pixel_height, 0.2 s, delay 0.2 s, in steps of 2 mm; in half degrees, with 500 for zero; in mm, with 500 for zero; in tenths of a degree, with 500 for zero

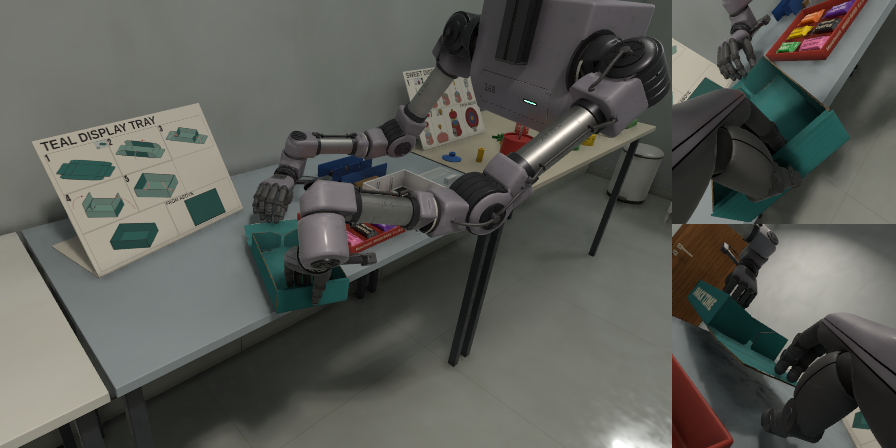R -116 579 1034, -13 72 -68, -13 -70 -71, 38, tips 15 20 125, 23 73 125, 5 74 125, -13 73 122, -34 74 109. L -9 561 725, -2 100 6, 22 7 -97, 0, tips 15 -35 125, 21 -51 125, 5 -50 122, -11 -48 120, -29 -50 109. Base. Camera 1378, 3 49 87, 100 -6 0

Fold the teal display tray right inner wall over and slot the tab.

R271220401500496500499t500500500i500500500m500500500r500500500l500500500 L313292408500500500499t506463482i498521488m500508496r501505498l497500500 B500500500
